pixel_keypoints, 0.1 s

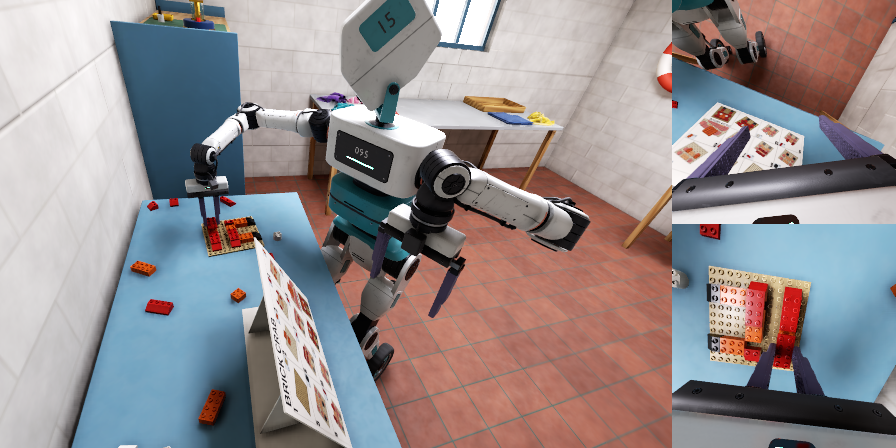R -450 -11 1162, -12 81 58, -90 16 -41, 31. L 136 131 645, -12 81 58, 75 46 -48, 128. Base. Camera 1533, 12 -81 -58

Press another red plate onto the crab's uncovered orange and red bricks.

R372451501381494499369496502 L582527500 B500500500
